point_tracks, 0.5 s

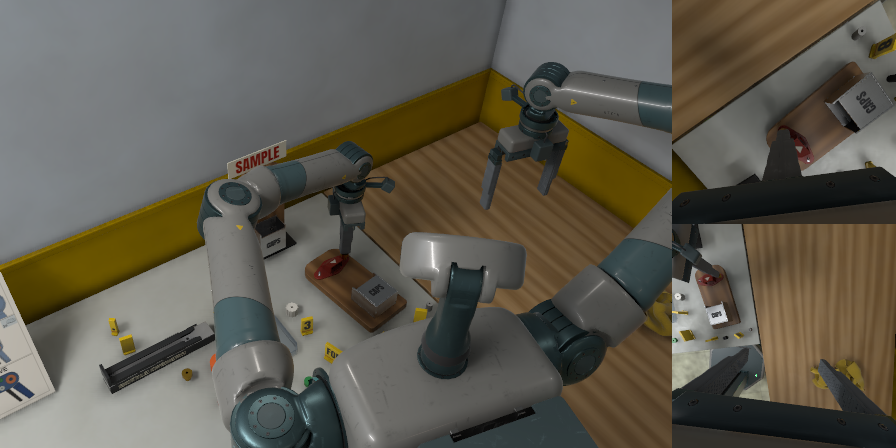R 367 -60 1428, -5 72 69, 93 -22 30, 128. L 22 55 1645, -5 72 69, 20 69 -70, 0. Base. Camera 1239, 5 -72 -69
0: (528.2, 147.1, 1.345)
1: (482.8, 201.3, 1.406)
2: (544.3, 186.3, 1.450)
10: (347.1, 209.2, 1.562)
11: (345.0, 249.4, 1.638)
12: (343.3, 243.4, 1.652)
base: (0.000, 0.000, 0.000)

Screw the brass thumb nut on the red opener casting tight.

0: (528.0, 147.1, 1.345)
1: (482.6, 201.3, 1.406)
2: (544.1, 186.3, 1.450)
10: (347.4, 209.0, 1.566)
11: (354.8, 249.5, 1.643)
12: (334.1, 243.0, 1.655)
